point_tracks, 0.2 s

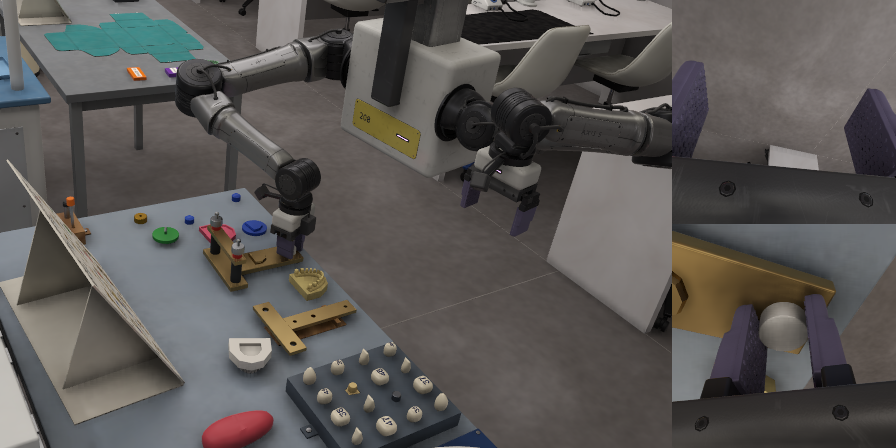R -101 52 1662, -13 84 52, 50 -40 77, 29. L 265 -20 1258, -13 85 52, -67 -46 58, 94. Base. Camera 948, 13 -85 -52
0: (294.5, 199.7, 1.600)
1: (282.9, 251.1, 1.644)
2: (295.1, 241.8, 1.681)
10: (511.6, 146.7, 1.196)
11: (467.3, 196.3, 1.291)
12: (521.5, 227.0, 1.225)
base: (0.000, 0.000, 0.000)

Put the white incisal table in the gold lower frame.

0: (294.4, 200.5, 1.601)
1: (281.4, 253.0, 1.640)
2: (296.3, 241.5, 1.686)
10: (511.7, 146.7, 1.195)
11: (467.5, 196.2, 1.291)
12: (521.6, 227.0, 1.225)
